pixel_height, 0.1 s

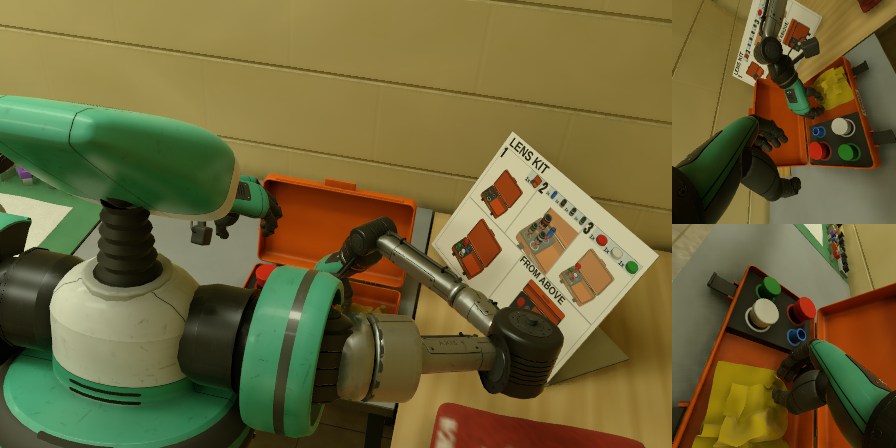R 49 914 947, 22 98 1, -81 17 57, 19, tips 15 30 125, 21 64 126, 4 64 125, -12 65 122, -28 67 110. L -120 735 937, -12 91 40, -96 -1 -27, 55, tips 15 -12 124, 21 -82 125, 4 -82 125, -13 -83 121, -28 -85 110. Base. Camera 950, 3 60 80, 100 -5 0

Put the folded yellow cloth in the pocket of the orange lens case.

R336304036500500500499t500501499i500499500m500500500r500497500l500497500 L244230215500500500501t500500500i500500500m500500500r500500500l500501500 B500500500
